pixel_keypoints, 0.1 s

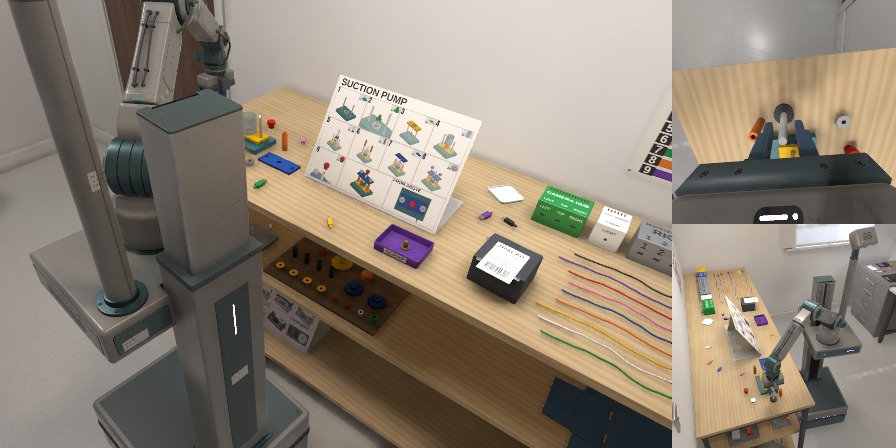R -375 -366 1512, -8 79 61, 58 -46 67, 30. Base. Camera 751, 7 -78 -62

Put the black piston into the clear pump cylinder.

R380273500381329507385326493 B500500500
